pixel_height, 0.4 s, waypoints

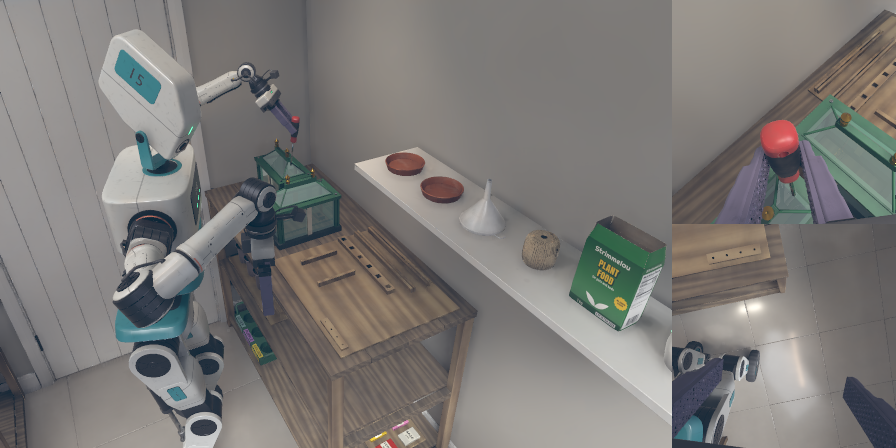R -162 817 934, 0 100 0, 15 0 -99, 128. L -158 797 1814, 61 78 -10, -16 -1 -99, 32. Base. Camera 1159, 0 56 83, 100 0 0

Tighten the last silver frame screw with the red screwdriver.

R267289342 L284132352502446493468 B500500500
